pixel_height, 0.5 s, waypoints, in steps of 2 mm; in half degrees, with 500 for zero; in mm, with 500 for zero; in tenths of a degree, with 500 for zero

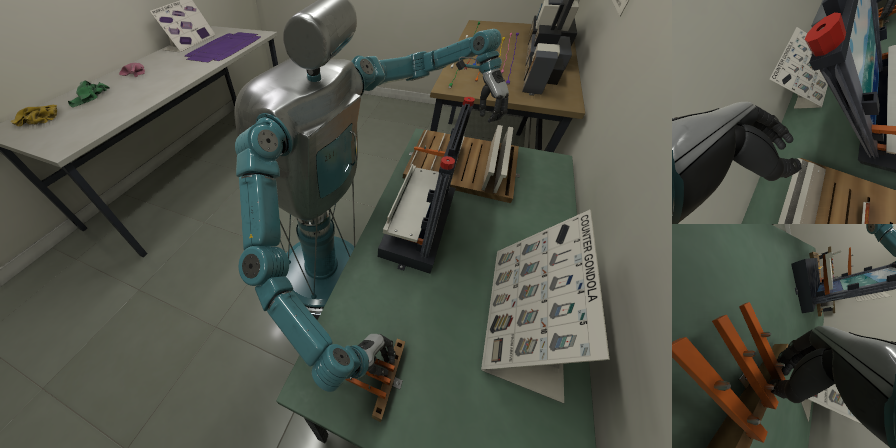R 84 829 260, 49 84 -22, 41 0 91, 17, tips 15 31 124, 23 63 125, 7 63 125. L 486 546 970, 0 100 -1, -44 1 90, 26, tips 15 -26 124, 23 -68 126, 6 -68 125. Base. Camera 1600, -4 74 67, 100 5 0

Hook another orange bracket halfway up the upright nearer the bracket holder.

R385364385500500500489t500505500i501496500m500492500 L487114527500500500499t500500500i500500500m500501500 B500500500
